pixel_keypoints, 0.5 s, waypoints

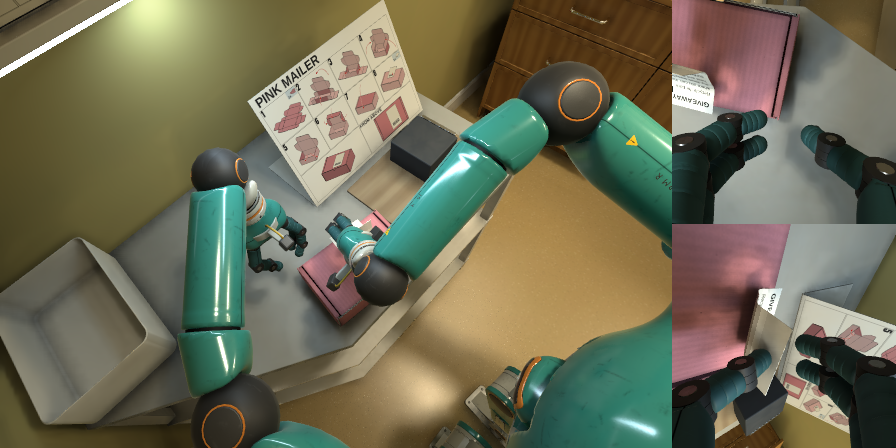R 28 17 716, -14 -24 96, -77 -59 -26, 19, tips 0 -19 145, 12 17 147, -12 17 147. L -94 59 682, 27 54 80, -68 69 -24, 26, tips 0 22 145, 12 -21 147, -12 -21 147. Base. Camera 792, -10 -46 -88

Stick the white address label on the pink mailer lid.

R527542496521521495508505498t500501500i500500500m500500500 L421494500439561499459531501t500500500i500500500m500500500 B500500500
